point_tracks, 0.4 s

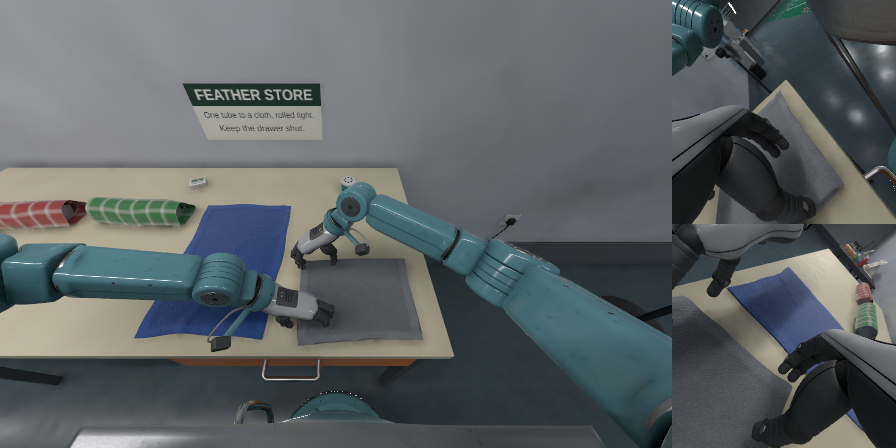R -48 103 591, 6 66 75, -100 9 1, 62, tips 16 8 125, 21 85 125, 4 85 125. L -64 219 499, 10 65 75, -99 11 4, 64, tips 15 -8 124, 21 -86 125, 4 -86 125. Base. Head 0 49. Camera 1372, 0 -66 -75
0: (310.1, 233.6, 0.501)
1: (332.1, 260.6, 0.591)
2: (301.2, 263.2, 0.592)
3: (0.016, 0.008, 0.125)
4: (0.021, 0.085, 0.125)
5: (0.004, 0.085, 0.125)
10: (292.9, 300.1, 0.409)
11: (287.6, 323.1, 0.501)
12: (324.6, 319.9, 0.497)
13: (0.015, -0.008, 0.124)
14: (0.021, -0.086, 0.125)
15: (0.004, -0.086, 0.125)
base: (0.000, 0.000, 0.000)
head: (0.002, 0.851)

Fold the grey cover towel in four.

0: (299.1, 234.6, 0.509)
1: (323.1, 260.8, 0.599)
2: (292.7, 263.3, 0.601)
3: (0.015, 0.008, 0.125)
10: (291.6, 300.1, 0.412)
11: (286.8, 323.0, 0.504)
12: (323.4, 319.7, 0.500)
15: (0.004, -0.087, 0.125)
